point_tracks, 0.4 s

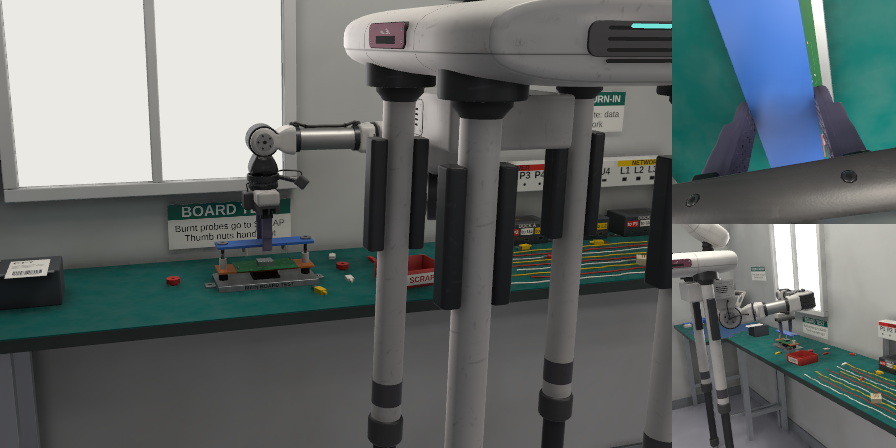R -156 39 1653, 0 97 25, 29 24 -93, 47. Base. Camera 520, 1 -97 -23
0: (262.3, 187.0, 1.624)
1: (260.4, 237.0, 1.684)
2: (266.6, 244.9, 1.622)
base: (0.000, 0.000, 0.000)

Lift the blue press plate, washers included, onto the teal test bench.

0: (261.1, 180.4, 1.619)
1: (259.6, 231.3, 1.674)
2: (264.9, 237.9, 1.622)
